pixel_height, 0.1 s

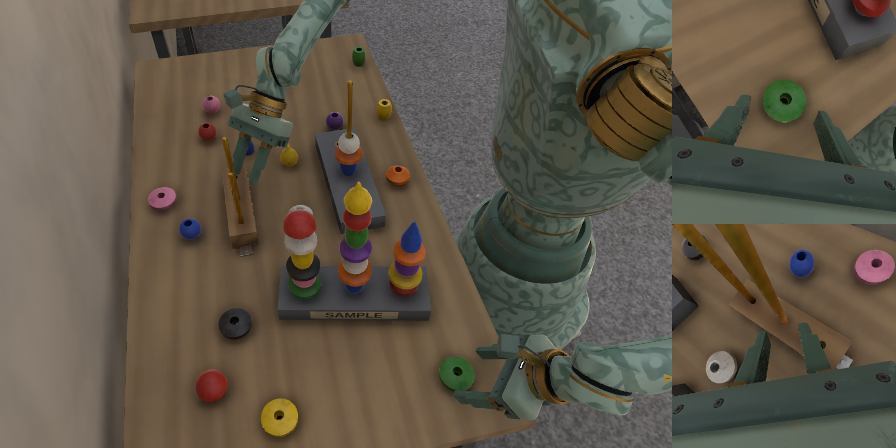R -177 740 721, -34 76 -55, -84 1 54, 34. L 212 784 330, -53 77 34, 54 0 84, 74. Base. Camera 826, 0 78 62, 100 0 0

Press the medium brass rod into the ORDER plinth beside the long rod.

R238179082 L474374042 B500500500
